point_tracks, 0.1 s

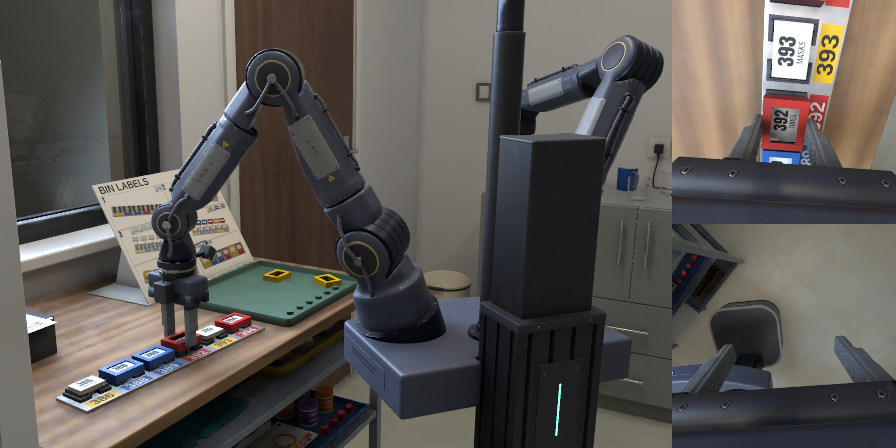R 433 -61 1651, 0 98 22, 94 -7 34, 110. L -290 210 1282, -1 98 22, 83 13 -54, 45. Base. Camera 523, 0 -98 -22
0: (518.2, 147.6, 1.625)
1: (491.8, 199.2, 1.630)
2: (537.8, 195.9, 1.673)
10: (176.5, 273.6, 1.256)
11: (191.8, 339.1, 1.264)
12: (167.2, 331.7, 1.299)
base: (0.000, 0.000, 0.000)

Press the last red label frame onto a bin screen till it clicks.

10: (176.8, 275.8, 1.257)
11: (189.8, 340.6, 1.268)
12: (169.5, 334.4, 1.298)
